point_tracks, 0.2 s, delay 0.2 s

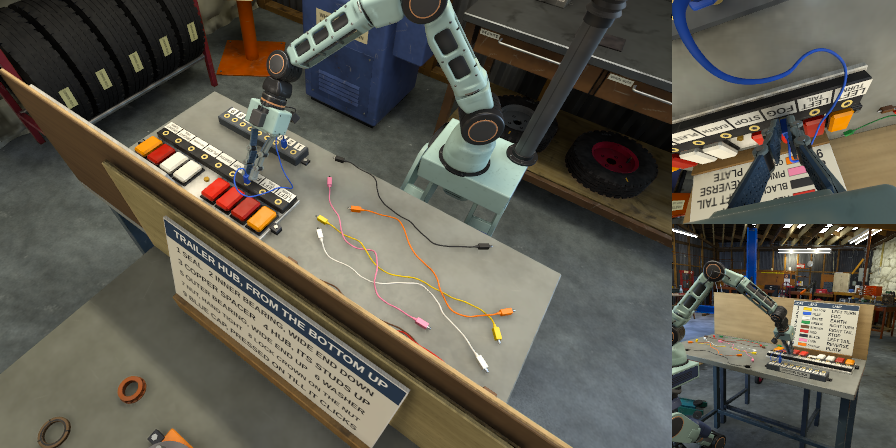R -228 -142 1054, -37 86 35, 81 49 -33, 11. Base. Camera 836, 3 -59 -81
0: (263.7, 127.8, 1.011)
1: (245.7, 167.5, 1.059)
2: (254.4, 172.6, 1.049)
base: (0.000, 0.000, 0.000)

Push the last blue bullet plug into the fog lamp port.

0: (263.3, 128.0, 1.011)
1: (243.2, 166.3, 1.061)
2: (256.3, 174.1, 1.046)
